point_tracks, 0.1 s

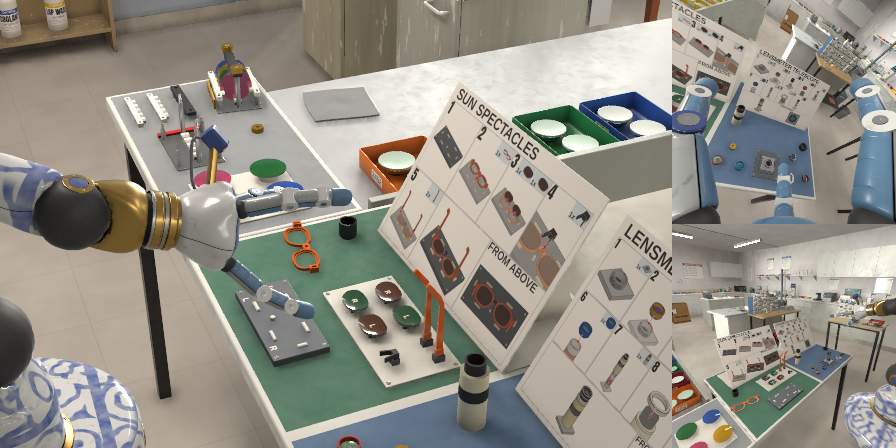R -28 11 1138, 92 9 38, 28 53 -80, 142, tips 0 -82 147, 71 41 147, -71 41 147. Base. Camera 1033, -1 -84 -54
0: (200.7, 223.4, 1.092)
1: (290.2, 195.2, 1.203)
2: (329.9, 276.1, 1.073)
3: (0.000, -0.082, 0.147)
4: (0.071, 0.041, 0.147)
5: (-0.071, 0.041, 0.147)
base: (0.000, 0.000, 0.000)

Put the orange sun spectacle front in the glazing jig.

0: (200.3, 221.4, 1.095)
1: (289.7, 193.8, 1.206)
2: (329.1, 273.9, 1.075)
base: (0.007, 0.031, 0.000)
